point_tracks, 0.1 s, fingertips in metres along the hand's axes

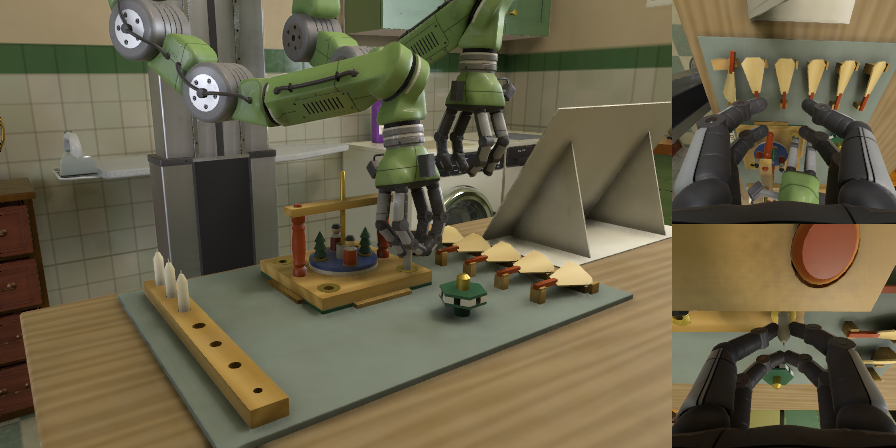R 118 35 798, 12 99 9, 83 -15 54, 7, tips 18 -11 146, 18 12 146, -18 5 144, -18 -5 144. L 220 -98 896, -4 97 22, 54 21 -82, 38, tips 18 27 147, 18 -27 147, -18 -27 147, -18 27 147. Base. Camera 309, -1 -97 -25
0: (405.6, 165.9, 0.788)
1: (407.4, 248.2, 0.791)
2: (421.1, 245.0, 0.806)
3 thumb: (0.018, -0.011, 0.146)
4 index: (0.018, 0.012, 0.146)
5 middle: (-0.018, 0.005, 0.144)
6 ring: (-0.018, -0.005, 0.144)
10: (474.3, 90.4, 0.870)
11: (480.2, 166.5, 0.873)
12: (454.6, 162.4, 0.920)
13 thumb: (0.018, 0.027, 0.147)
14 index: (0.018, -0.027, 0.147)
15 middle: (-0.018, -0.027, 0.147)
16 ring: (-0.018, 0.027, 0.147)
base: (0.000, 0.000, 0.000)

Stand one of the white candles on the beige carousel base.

0: (405.2, 165.8, 0.787)
1: (408.8, 247.7, 0.793)
2: (418.9, 245.4, 0.803)
3 thumb: (0.018, -0.012, 0.146)
4 index: (0.018, 0.013, 0.146)
5 middle: (-0.018, 0.006, 0.144)
6 ring: (-0.018, -0.006, 0.144)
10: (474.5, 90.4, 0.870)
11: (480.5, 166.6, 0.873)
12: (454.7, 162.4, 0.920)
